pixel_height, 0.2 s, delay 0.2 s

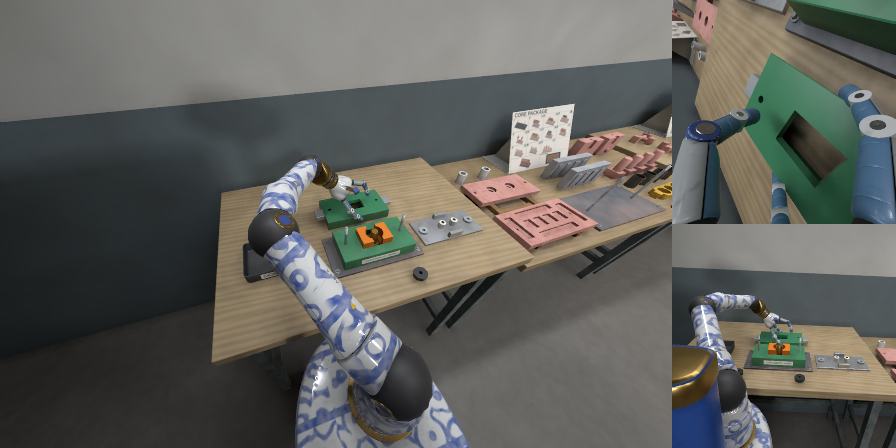R 88 549 660, 67 71 21, -68 70 -22, 113, tips 0 -39 148, 71 32 147, -70 31 147. Base. Head -18 46. Camera 605, 0 72 70, 100 0 0

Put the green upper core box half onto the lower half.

R360195086500500500485t500501500i462487504m539488504 B500500500
